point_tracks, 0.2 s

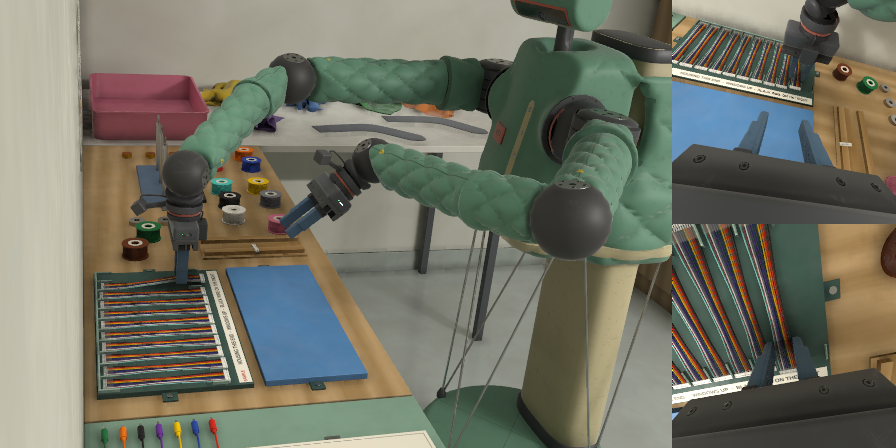R -305 97 1657, -12 92 37, -27 -38 88, 25. L -90 4 1647, -79 61 3, -26 -38 89, 44. Base. Camera 1545, 9 -92 -37
0: (182.7, 215.8, 1.613)
1: (180.9, 277.5, 1.637)
2: (178.5, 267.4, 1.677)
10: (337.5, 187.4, 1.644)
11: (285.3, 218.9, 1.676)
12: (292.3, 231.4, 1.619)
base: (0.000, 0.000, 0.000)

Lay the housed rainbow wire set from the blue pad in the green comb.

0: (187.5, 218.7, 1.619)
1: (179.5, 277.4, 1.650)
2: (178.4, 273.0, 1.668)
10: (337.6, 187.2, 1.644)
11: (285.5, 218.7, 1.676)
12: (292.5, 231.2, 1.619)
